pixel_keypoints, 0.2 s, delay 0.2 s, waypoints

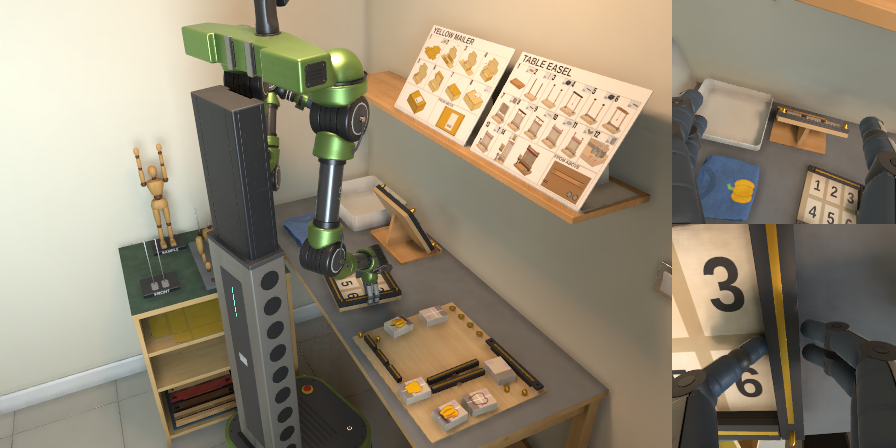R 121 259 2009, 7 82 56, 28 53 -80, 28, tips 0 -23 144, 12 22 146, -12 23 146. L -30 -426 2107, 76 26 59, 52 31 -80, 126, tips 0 75 145, 12 -74 147, -12 -74 147. Base. Camera 1268, -3 -86 -50

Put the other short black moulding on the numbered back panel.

R532559491531591494537606489t500499501i500500499m500501500 L466311500501334500482325500 B500500500
